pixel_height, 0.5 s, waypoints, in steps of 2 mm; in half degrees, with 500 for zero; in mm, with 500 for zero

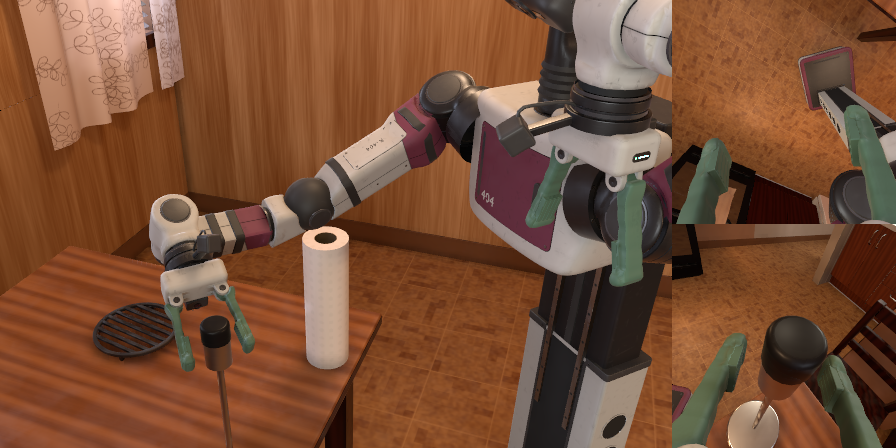R -161 575 681, 38 47 -79, -90 1 -43, 65. L 230 327 539, 0 100 0, -41 0 91, 100. Camera 1652, 0 49 87, 100 1 0

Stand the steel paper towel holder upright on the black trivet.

R218354536499500500460 L580240663
